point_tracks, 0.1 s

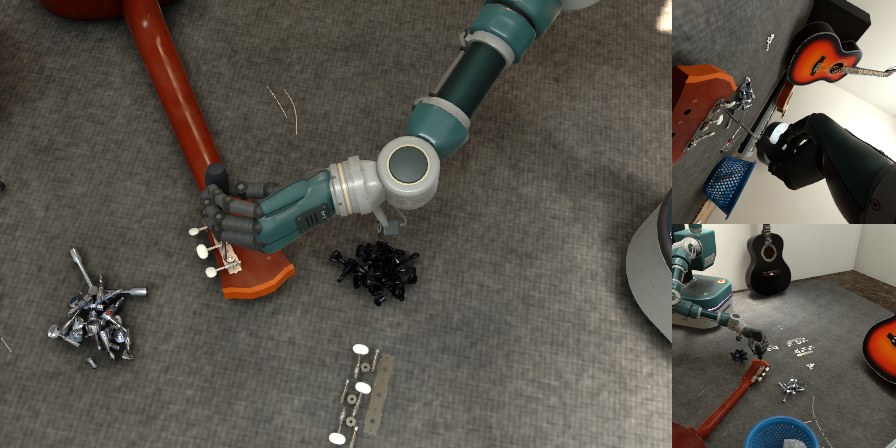R -135 -26 944, -88 -31 36, -45 78 -43, 18, tips 21 28 124, 24 63 126, 5 60 125, -12 57 120, -28 57 108. Camera 1004, 8 -46 -88
0: (308.3, 232.5, 0.901)
1: (227.5, 187.9, 0.952)
2: (210.7, 213.0, 0.936)
3: (0.021, 0.028, 0.124)
4: (0.024, 0.063, 0.126)
5: (0.005, 0.060, 0.125)
6: (-0.012, 0.057, 0.120)
7: (-0.028, 0.057, 0.108)

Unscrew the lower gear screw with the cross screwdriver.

0: (300.6, 242.7, 0.893)
1: (224.6, 193.9, 0.949)
2: (212.5, 208.1, 0.940)
3: (0.023, 0.069, 0.104)
4: (0.020, 0.041, 0.117)
5: (0.005, 0.048, 0.120)
6: (-0.011, 0.055, 0.119)
7: (-0.028, 0.057, 0.109)
